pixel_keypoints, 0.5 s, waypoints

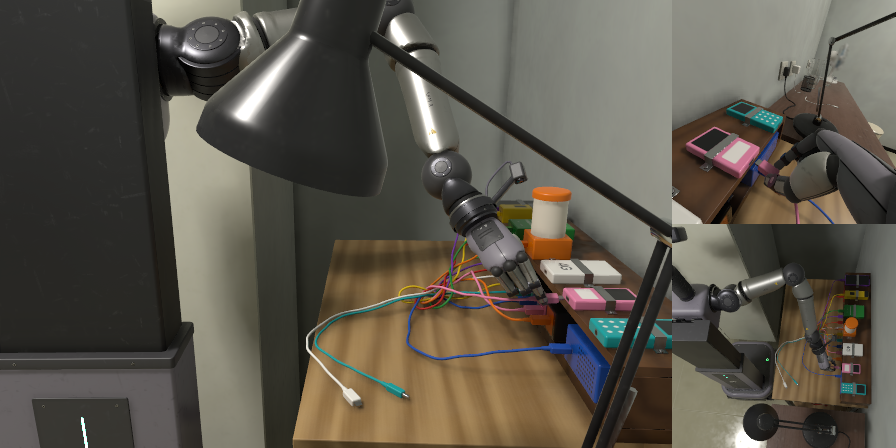R 261 90 716, 59 79 17, -9 28 -96, 3, tips 14 28 105, 13 50 105, 6 38 53, -8 37 47. Base. Camera 392, -1 -96 -28

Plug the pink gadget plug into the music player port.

R660484500700598497706605502t499507498i501493498m500500501r499500499 B500500500
